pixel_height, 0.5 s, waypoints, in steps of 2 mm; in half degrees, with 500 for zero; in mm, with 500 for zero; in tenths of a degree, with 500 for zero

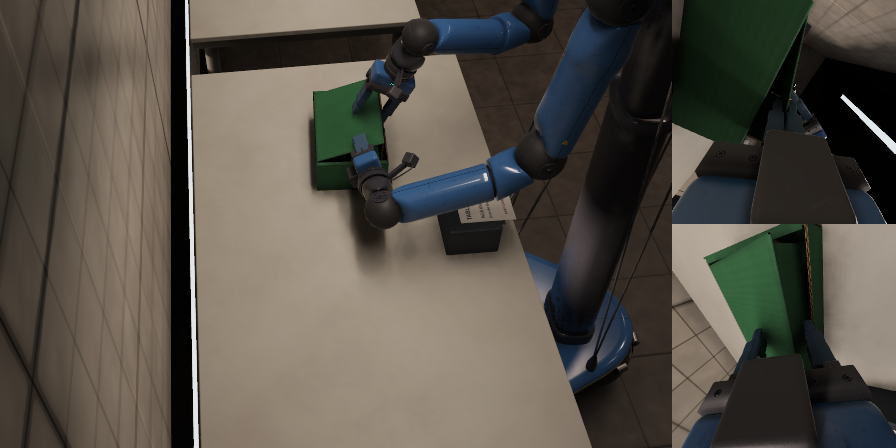R 72 1288 1458, -44 90 0, 90 44 2, 56. L 50 1288 1357, -18 12 98, -33 -94 5, 7. Base. Camera 2299, 0 75 66, 100 0 0

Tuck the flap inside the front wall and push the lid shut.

R368111505500500500501 L360142505500500500523 B500500500
